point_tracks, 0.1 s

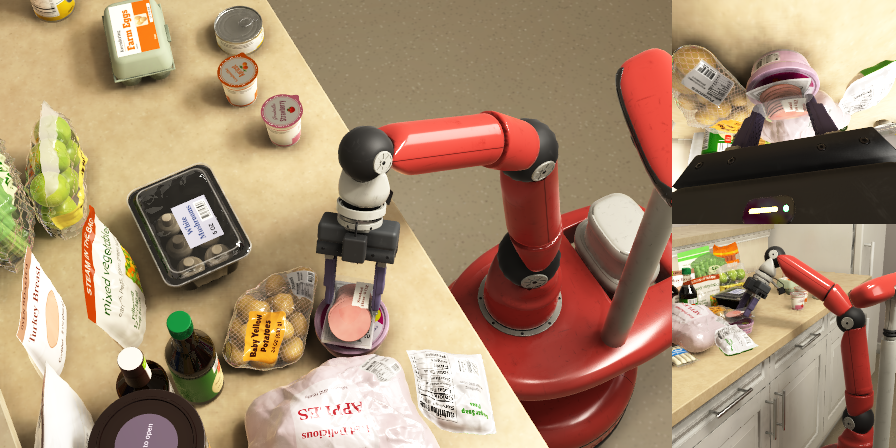R 25 107 1625, -7 91 41, 98 14 -13, 57. Camera 2428, -4 -52 -85
0: (358.8, 221.3, 1.576)
1: (325.8, 292.6, 1.630)
2: (378.2, 300.5, 1.620)

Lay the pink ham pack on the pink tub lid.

0: (359.1, 222.4, 1.579)
1: (326.9, 293.7, 1.633)
2: (377.7, 301.3, 1.623)
